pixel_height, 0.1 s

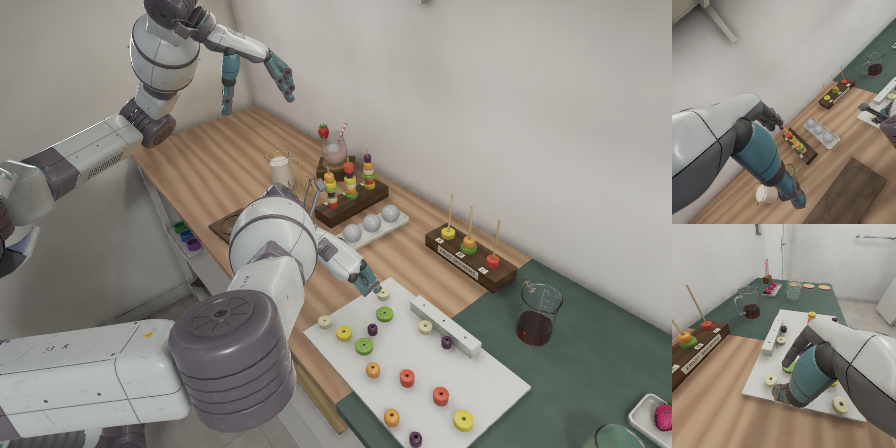R -7 680 693, 41 88 25, 53 0 -85, 20, tips 22 30 153, 23 86 155, 9 54 93. L -214 357 955, 0 100 0, -95 0 -32, 119, tips 21 14 152, 30 -130 154, 6 -130 154. Base. Camera 756, -7 60 80, 99 11 0

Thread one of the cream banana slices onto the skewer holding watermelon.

R365281072500500502499t500500500i500500500m500500500 L257100398 B500500500
